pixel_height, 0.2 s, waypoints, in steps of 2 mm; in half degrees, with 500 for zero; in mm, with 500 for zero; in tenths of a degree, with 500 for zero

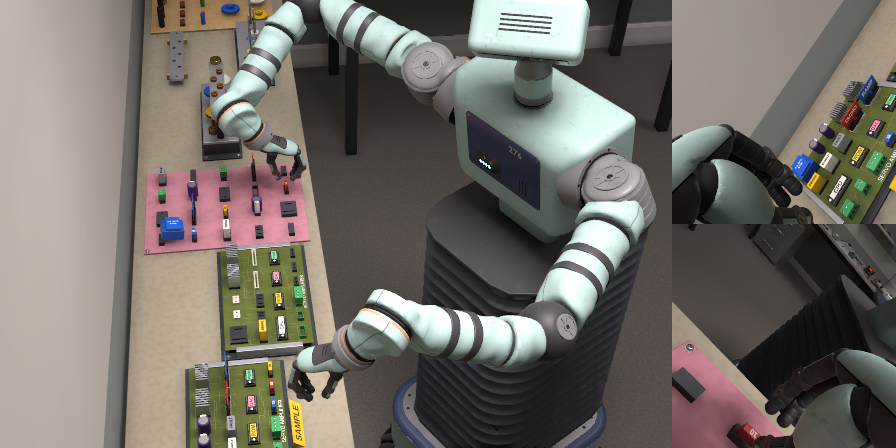R -105 1307 1604, 1 100 0, 99 -1 12, 17, tips 13 24 105, 20 54 106, 5 54 105. L -25 1135 893, 0 100 0, 99 0 -14, 10, tips 13 -28 105, 18 -51 105, 4 -51 106. Base. Camera 2160, 0 67 74, 100 0 0

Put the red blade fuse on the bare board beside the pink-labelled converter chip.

R285173425500500500501t500500500i500500500m500500500 L317390512500500500499i500500501m500500500 B500500500
